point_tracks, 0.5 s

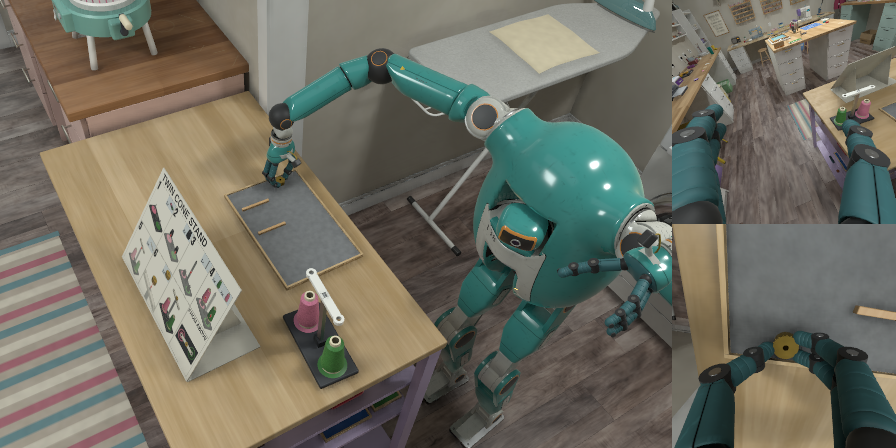R -165 -136 1947, -8 66 75, -72 48 -50, 19, tips 0 -19 145, 12 18 147, -12 17 146. L 435 125 1124, -89 45 2, -25 -53 81, 126, tips 0 75 145, 12 -74 147, -12 -74 147. Base. Camera 2207, 7 -66 -75
0: (280.1, 147.2, 1.857)
1: (284.4, 174.4, 1.956)
2: (274.3, 180.2, 1.937)
3: (0.000, -0.019, 0.145)
4: (0.012, 0.018, 0.147)
5: (-0.012, 0.017, 0.146)
10: (651.4, 264.7, 1.121)
11: (565.6, 271.0, 1.183)
12: (613.4, 323.7, 1.064)
13: (0.000, 0.075, 0.145)
14: (0.012, -0.074, 0.147)
15: (-0.012, -0.074, 0.147)
base: (0.000, 0.000, 0.000)

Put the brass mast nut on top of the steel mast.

0: (280.5, 144.9, 1.846)
1: (282.7, 173.5, 1.941)
2: (276.7, 177.1, 1.929)
3: (0.000, -0.009, 0.142)
4: (0.012, 0.010, 0.143)
5: (-0.012, 0.010, 0.144)
10: (651.1, 264.7, 1.121)
11: (565.3, 271.0, 1.183)
12: (613.1, 323.7, 1.064)
